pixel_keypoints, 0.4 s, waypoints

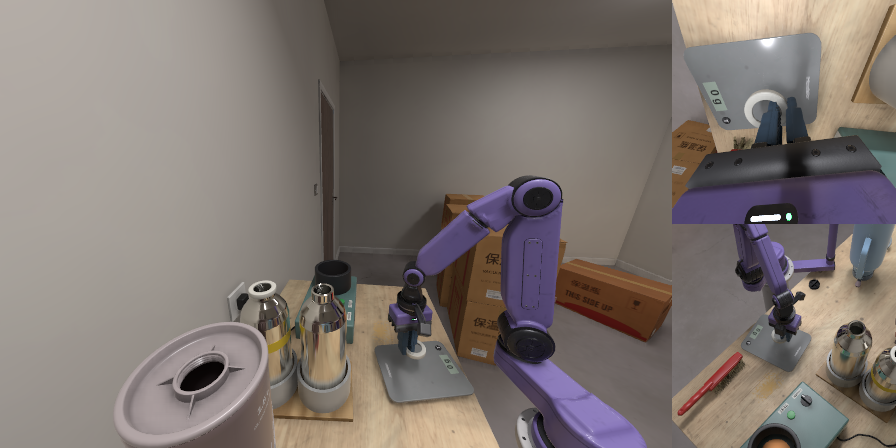R 187 326 595, 0 96 28, -98 5 -18, 12. Camera 574, 0 -96 -28

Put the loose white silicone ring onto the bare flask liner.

R557545401557612405549613408
